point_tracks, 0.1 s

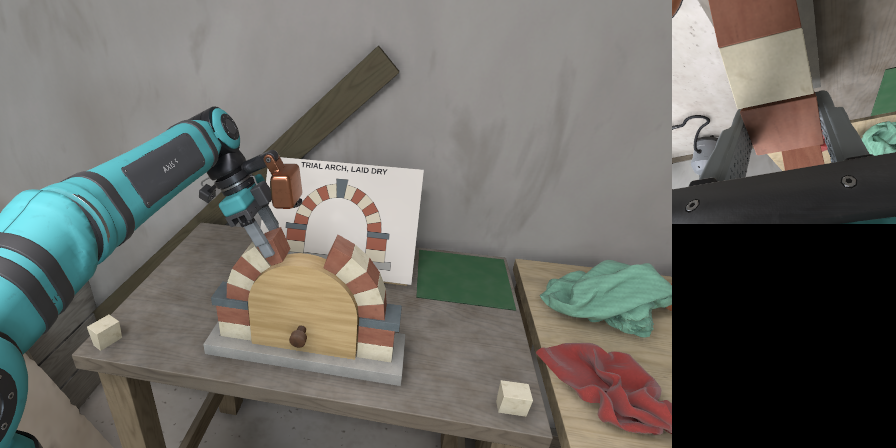R -121 35 853, 44 83 33, 21 -46 87, 50. Base. Camera 696, 2 -88 -48
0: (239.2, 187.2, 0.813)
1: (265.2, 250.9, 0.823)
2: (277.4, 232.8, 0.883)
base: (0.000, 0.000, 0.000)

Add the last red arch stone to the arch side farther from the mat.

0: (238.4, 188.2, 0.814)
1: (265.4, 250.6, 0.828)
2: (276.0, 234.8, 0.880)
